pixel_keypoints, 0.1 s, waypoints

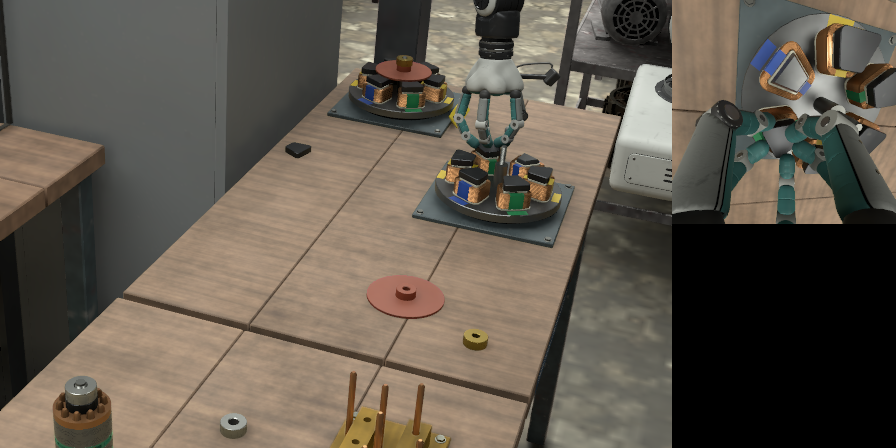R 275 -146 1910, -1 96 29, -89 12 -43, 33, tips 0 -29 144, 15 -5 140, 10 14 140, -13 24 145, -24 -7 144. Base. Camera 1707, 6 -88 -47

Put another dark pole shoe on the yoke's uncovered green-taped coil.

R658262496667362497640366495t500497500i504499500m501502500r497502500l497499500 B500500500
